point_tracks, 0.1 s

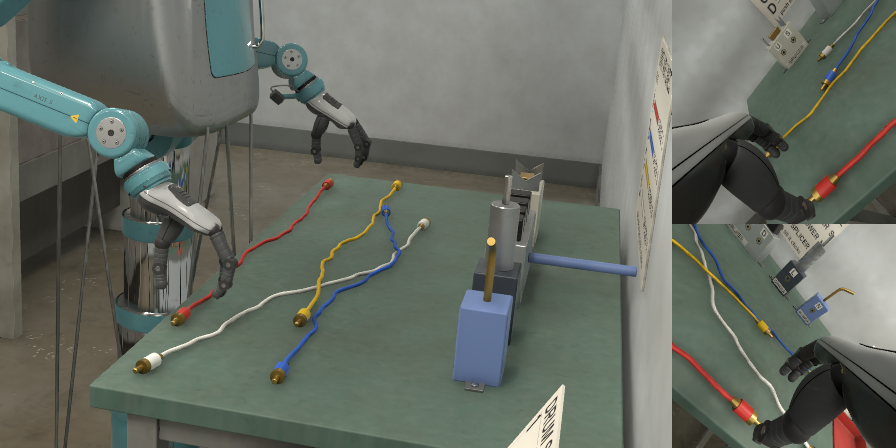R -195 80 1446, -6 98 16, 97 10 -23, 69, tips 15 5 124, 21 88 126, 4 89 125. L 4 -133 2194, 1 92 39, -97 -9 24, 68, tips 15 -5 124, 21 -88 126, 4 -89 125. Base. Camera 567, 6 -96 -29
0: (193.7, 194.2, 1.427)
1: (159.6, 278.6, 1.456)
2: (221.0, 285.9, 1.436)
3: (0.015, 0.005, 0.124)
4: (0.021, 0.088, 0.126)
5: (0.004, 0.089, 0.125)
10: (336.7, 101.5, 2.147)
11: (316.3, 156.5, 2.204)
12: (358.2, 159.7, 2.183)
13: (0.015, -0.005, 0.124)
14: (0.021, -0.088, 0.126)
15: (0.004, -0.089, 0.125)
base: (0.000, 0.000, 0.000)

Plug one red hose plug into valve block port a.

0: (193.7, 200.0, 1.429)
1: (167.2, 284.8, 1.457)
2: (213.4, 290.5, 1.441)
3: (0.015, 0.018, 0.124)
4: (0.021, 0.076, 0.126)
5: (0.004, 0.077, 0.125)
10: (336.4, 105.3, 2.149)
11: (321.1, 160.5, 2.204)
12: (353.0, 163.0, 2.188)
13: (0.015, -0.017, 0.124)
14: (0.021, -0.076, 0.126)
15: (0.004, -0.077, 0.125)
